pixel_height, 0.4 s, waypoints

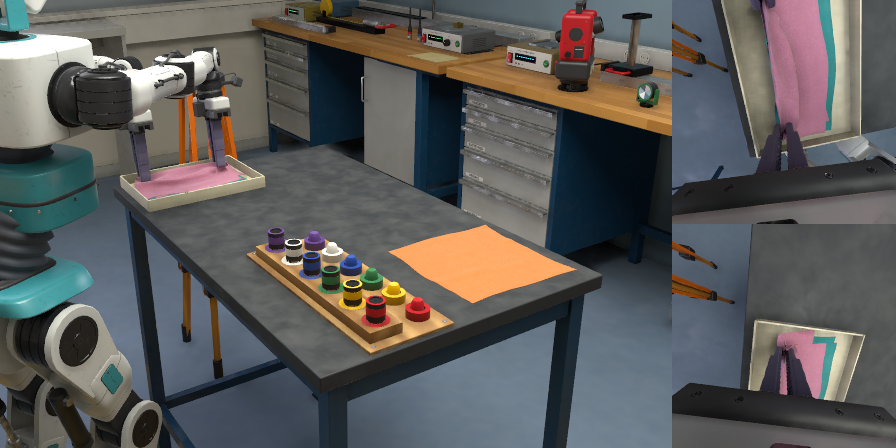R -314 619 1912, 7 99 -12, 53 -14 -84, 9. L -483 620 1805, 7 99 -12, 52 -14 -84, 9. Base. Camera 628, -1 39 92, 100 2 0

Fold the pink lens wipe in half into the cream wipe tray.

R218161006500500500495 L143176005500500500495 B500500500
